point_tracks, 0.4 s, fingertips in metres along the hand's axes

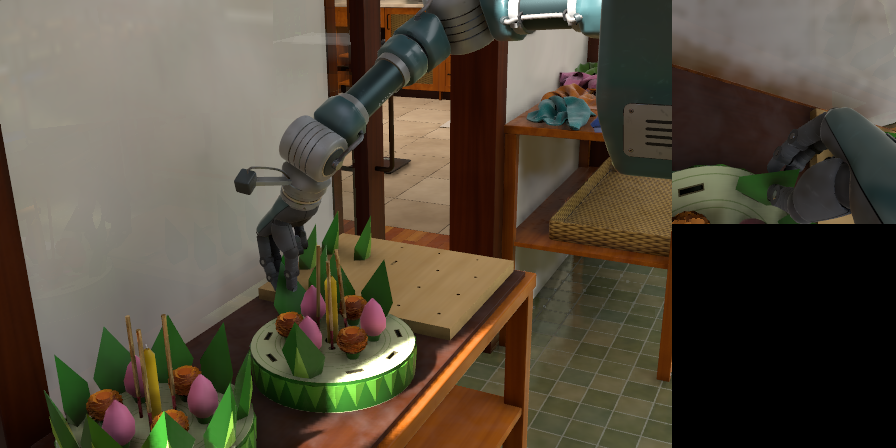R -74 85 1231, 15 97 17, -58 -6 82, 6, tips 13 36 125, 24 57 125, 6 56 125, -10 41 61, -21 40 55. Base. Camera 601, -4 -94 -34
0: (272.1, 201.0, 1.210)
1: (289.6, 281.0, 1.220)
2: (280.4, 279.0, 1.242)
3 thumb: (0.013, 0.036, 0.125)
4 index: (0.024, 0.057, 0.125)
5 middle: (0.006, 0.056, 0.125)
6 ring: (-0.010, 0.041, 0.061)
7 little: (-0.021, 0.040, 0.055)
base: (0.000, 0.000, 0.000)

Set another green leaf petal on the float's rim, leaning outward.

0: (271.9, 197.9, 1.208)
1: (293.3, 278.9, 1.210)
2: (276.6, 275.3, 1.248)
3 thumb: (0.014, 0.025, 0.125)
4 index: (0.024, 0.068, 0.126)
5 middle: (0.006, 0.069, 0.125)
6 ring: (-0.010, 0.041, 0.062)
7 little: (-0.021, 0.040, 0.056)
